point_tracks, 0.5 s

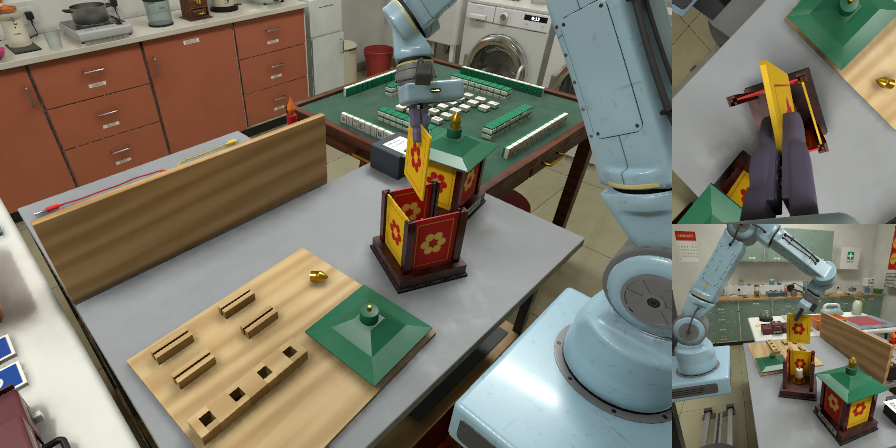R 146 -154 782, 10 99 12, -98 12 -15, 2. Base. Camera 665, -2 -80 -60
0: (413.5, 62.6, 0.767)
1: (425.2, 133.5, 0.783)
2: (413.3, 134.6, 0.780)
base: (0.000, 0.000, 0.000)

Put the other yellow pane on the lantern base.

0: (448.2, 69.8, 0.810)
1: (462.0, 136.0, 0.829)
2: (452.3, 137.6, 0.824)
